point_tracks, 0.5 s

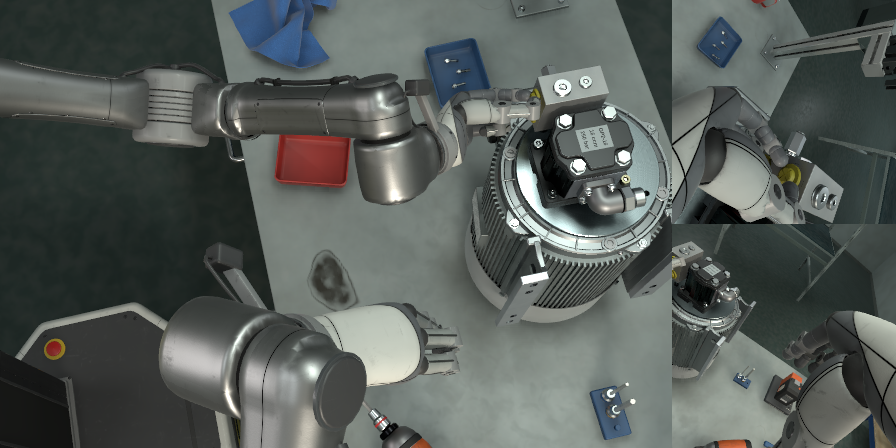R 34 120 822, 4 33 94, 98 -22 4, 104, tips 9 -10 133, 25 112 135, 7 113 135, -11 113 131. L 250 -157 1122, 98 -19 3, 10 35 -93, 8, tips 17 -33 122, 19 -67 124, 7 -49 68, -11 -47 61. Camera 1492, -4 -33 -94
0: (372.6, 324.4, 0.709)
1: (306.8, 367.8, 0.820)
2: (437.0, 337.8, 0.824)
3: (0.009, -0.010, 0.133)
4: (0.025, 0.112, 0.135)
5: (0.007, 0.113, 0.135)
6: (-0.011, 0.113, 0.131)
10: (440.0, 116.9, 1.118)
11: (536.3, 101.3, 1.108)
12: (529.4, 96.4, 1.135)
13: (0.017, -0.033, 0.122)
14: (0.019, -0.067, 0.124)
15: (0.007, -0.049, 0.068)
16: (-0.011, -0.047, 0.061)

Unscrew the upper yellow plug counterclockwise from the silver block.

0: (372.6, 324.0, 0.709)
1: (306.9, 367.5, 0.820)
2: (437.0, 337.5, 0.825)
10: (440.9, 116.2, 1.116)
11: (537.7, 101.6, 1.106)
12: (530.5, 95.6, 1.133)
13: (0.017, -0.032, 0.123)
14: (0.019, -0.068, 0.124)
16: (-0.011, -0.046, 0.061)
